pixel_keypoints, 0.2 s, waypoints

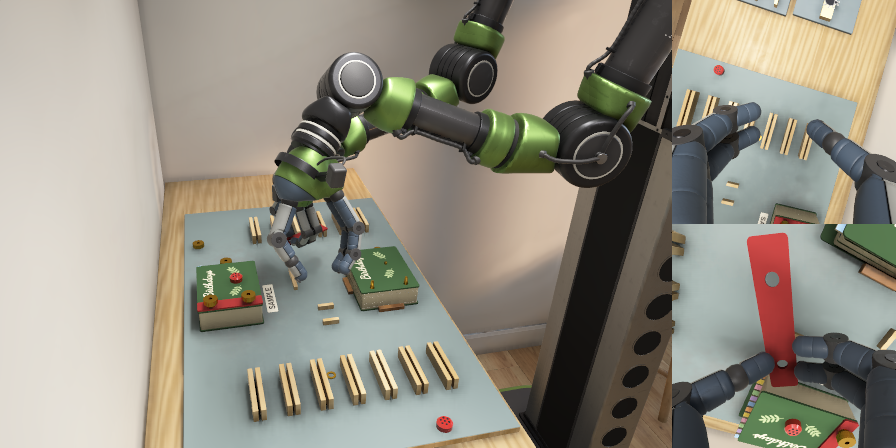R -84 33 1143, -2 88 48, 67 37 -65, 14, tips 0 -16 129, 12 15 131, -12 15 131. L -20 54 735, 12 99 9, -91 15 -38, 39, tips 0 29 145, 12 -28 146, -12 -28 147. Base. Camera 1484, 1 -88 -48

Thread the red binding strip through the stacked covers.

R485455473482534472487541478t500506497i500495498m500495498 L472423500464566501503554499t500499500i500500500m500500500 B500500500
